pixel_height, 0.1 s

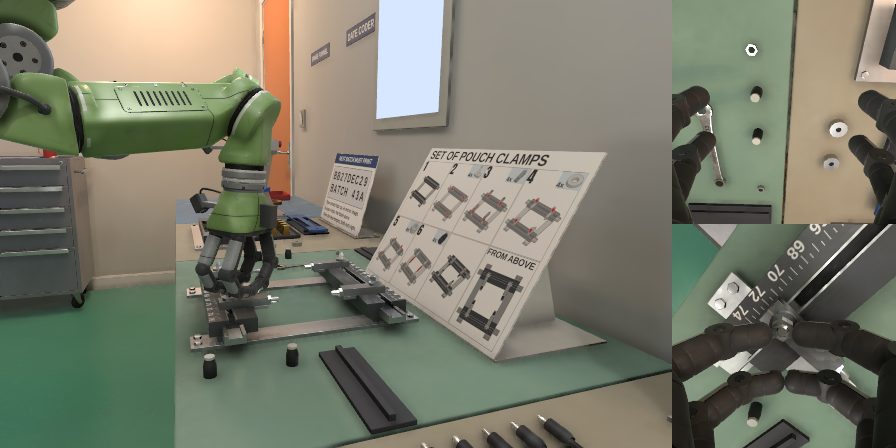R -136 213 608, -7 100 -3, 43 5 90, 11, tips 18 -14 130, 18 13 130, -18 8 130, -18 -8 130. L -218 133 1049, 1 100 0, -35 0 94, 102, tips 18 59 147, 18 -59 147, -18 -60 147, -18 59 147. Base. Camera 273, 0 18 98, 100 -1 0

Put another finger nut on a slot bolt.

R242283078500498500511t500493500i500507500m500511500r500489500 L240219099500488501486t500495500i500511500m500510500r500489500 B500500500
